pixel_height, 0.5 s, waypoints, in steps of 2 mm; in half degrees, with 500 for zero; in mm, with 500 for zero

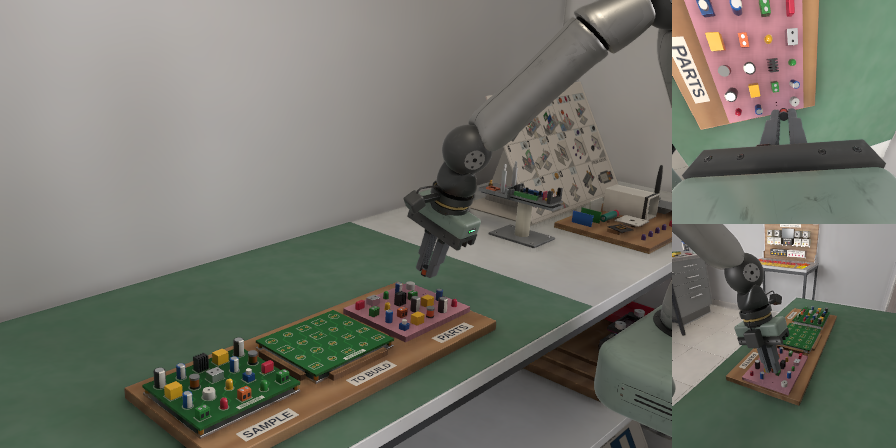R 170 468 1169, -18 96 20, -67 -27 69, 12. Camera 1397, 1 32 95, 100 -3 0

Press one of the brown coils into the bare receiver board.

R367286466478499479488
